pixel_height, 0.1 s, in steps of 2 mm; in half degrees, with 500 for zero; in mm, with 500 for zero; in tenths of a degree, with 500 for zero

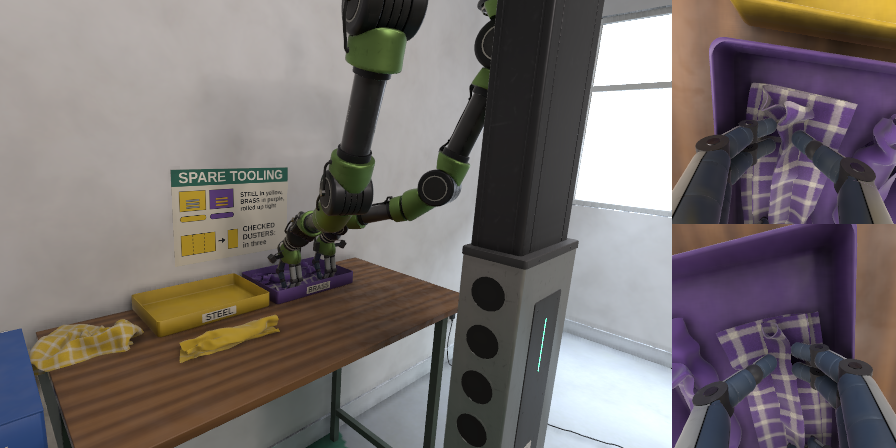R -31 474 1341, -5 100 6, 61 8 -79, 14, tips 0 -16 145, 12 16 146, -12 15 146. L -141 477 1238, -5 100 5, -69 -7 72, 15, tips 0 17 146, 12 -16 147, -12 -15 146. Base. Camera 1344, 1 21 98, 100 -4 0

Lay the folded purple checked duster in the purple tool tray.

R321277432499500499501t500500500i500499499m500500500 L287287432499500499501t500500500i500500500m500500500 B500500500
